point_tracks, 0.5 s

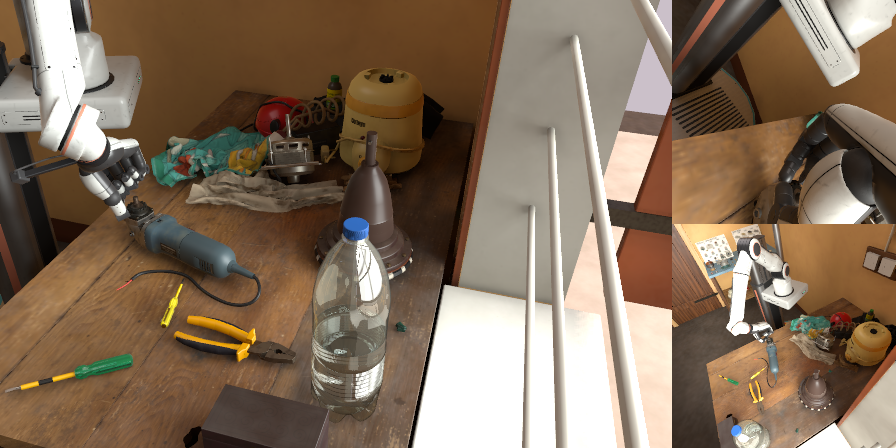R -418 -25 1229, 23 74 63, -31 -55 77, 0, tips 24 55 154, 26 77 157, 9 61 105, -14 57 93, -30 56 84. Base. Camera 1511, 3 -83 -56
0: (95.4, 161.5, 1.154)
1: (124.6, 212.9, 1.222)
2: (124.0, 207.5, 1.237)
3: (0.024, 0.055, 0.154)
4: (0.026, 0.077, 0.157)
5: (0.009, 0.061, 0.105)
6: (-0.014, 0.057, 0.093)
7: (-0.030, 0.056, 0.084)
base: (0.000, 0.000, 0.000)

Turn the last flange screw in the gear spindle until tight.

0: (97.5, 156.5, 1.167)
1: (121.7, 212.7, 1.220)
2: (126.6, 207.3, 1.236)
3: (0.025, 0.060, 0.152)
4: (0.027, 0.072, 0.154)
5: (0.009, 0.061, 0.095)
6: (-0.014, 0.057, 0.085)
7: (-0.029, 0.057, 0.077)
